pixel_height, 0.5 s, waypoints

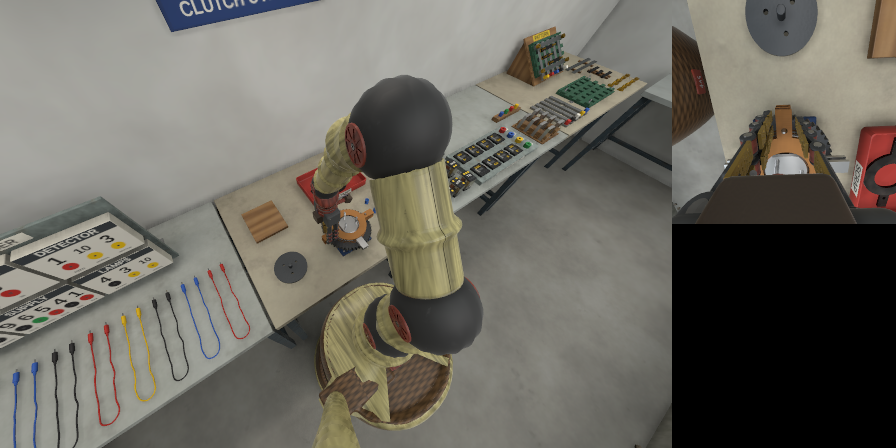R -28 777 443, 0 100 -1, -55 1 83, 37. Camera 880, 0 85 53, 100 0 0

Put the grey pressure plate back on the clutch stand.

R325226158500501500491
